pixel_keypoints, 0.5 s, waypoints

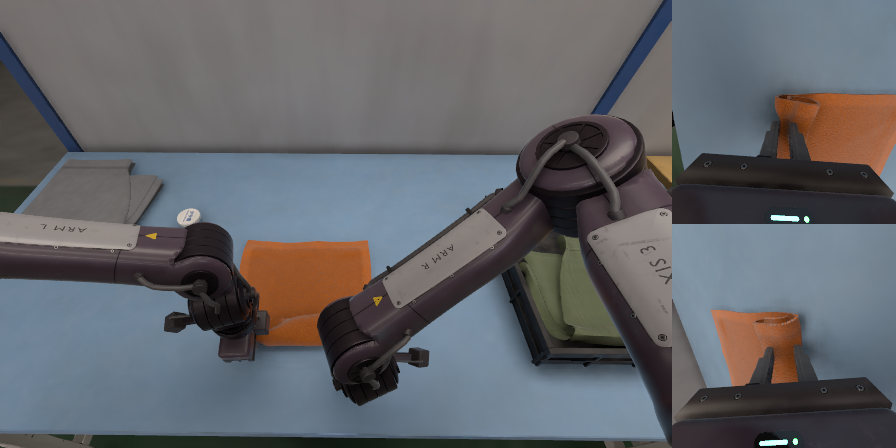R 33 209 635, -3 10 99, 5 99 -10, 28. L -158 214 625, -1 53 85, -4 -85 53, 14. Base. Head 0 49. Camera 644, 0 -66 -75

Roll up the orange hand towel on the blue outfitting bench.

R523686507517650505517681503 L401641500417657498415679503 B500500500
